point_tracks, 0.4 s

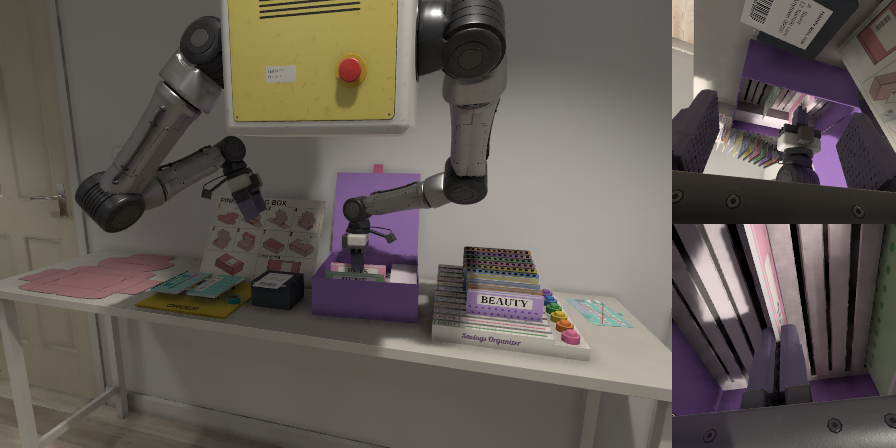R 67 125 1185, 0 98 20, -19 19 -96, 1. L -222 -36 1080, 39 91 17, 3 -20 98, 94. Base. Camera 1253, 0 -98 -20
0: (357.5, 225.5, 1.162)
1: (357.4, 263.2, 1.196)
2: (356.5, 265.3, 1.175)
10: (235.7, 169.7, 1.059)
11: (258.9, 206.9, 1.135)
12: (249.5, 213.7, 1.024)
base: (0.000, 0.000, 0.000)

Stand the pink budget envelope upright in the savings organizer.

0: (357.7, 213.8, 1.155)
1: (357.6, 252.2, 1.188)
2: (356.6, 254.0, 1.169)
